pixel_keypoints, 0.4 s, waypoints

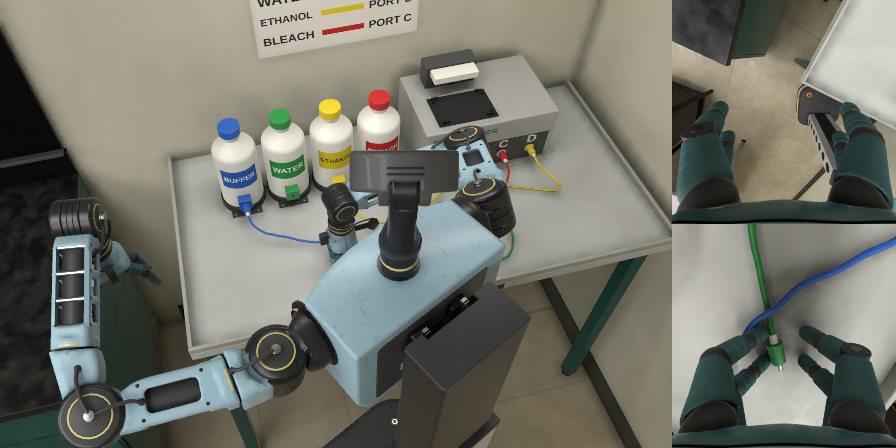R 16 88 1582, 4 61 79, 31 75 -59, 31, tips 18 -24 131, 19 24 131, -19 24 131, -19 -23 131. L -402 127 1192, 4 61 79, 78 -51 36, 112, tips 19 66 131, 19 -66 131, -19 -66 131, -19 66 131. Base. Camera 1325, -4 -61 -79

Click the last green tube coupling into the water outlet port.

R504508501502538502510565500t500499500i500500500m500501500r500500500 L263546500315572500252630500 B500500500
